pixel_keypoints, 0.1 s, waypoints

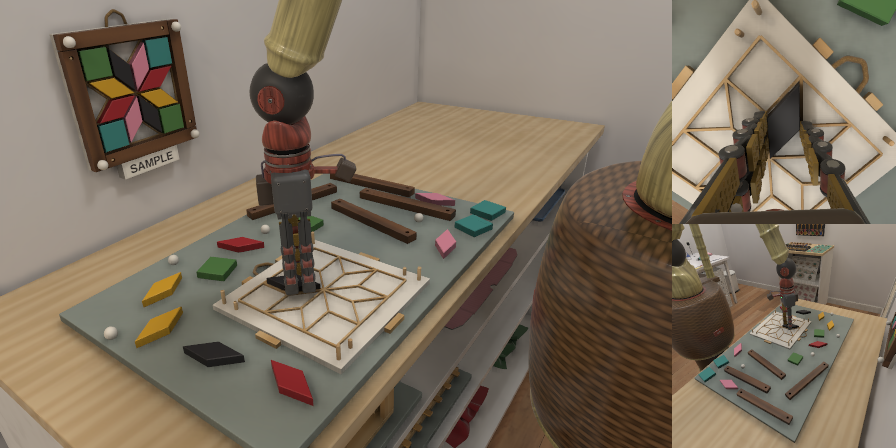R -58 76 776, 4 88 46, -15 -45 88, 34. Base. Camera 477, -4 -89 -46

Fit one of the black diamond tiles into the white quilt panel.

R456466501463587496461556503 B500500500
